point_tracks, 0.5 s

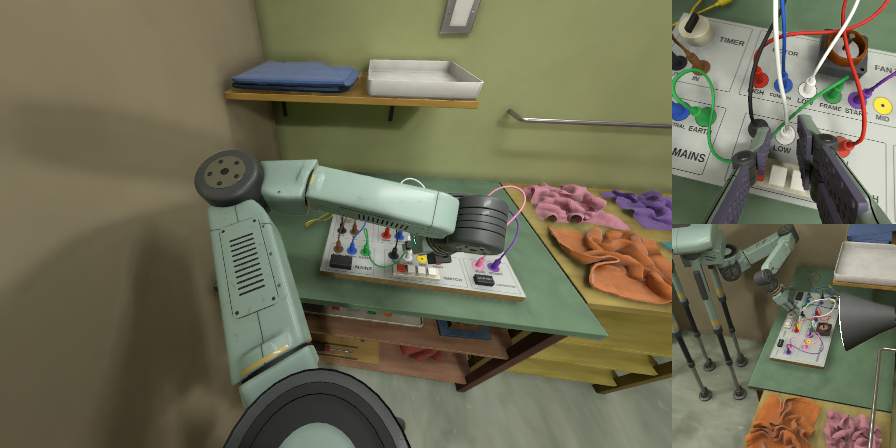R 194 56 554, -1 21 98, 100 -6 3, 26. Base. Camera 513, 0 -73 -69
0: (435.3, 238.3, 0.437)
1: (404.3, 246.0, 0.554)
2: (422.6, 244.9, 0.555)
base: (0.000, 0.000, 0.000)

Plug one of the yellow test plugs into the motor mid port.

0: (425.1, 168.4, 0.374)
1: (403.8, 203.9, 0.486)
2: (420.8, 192.1, 0.488)
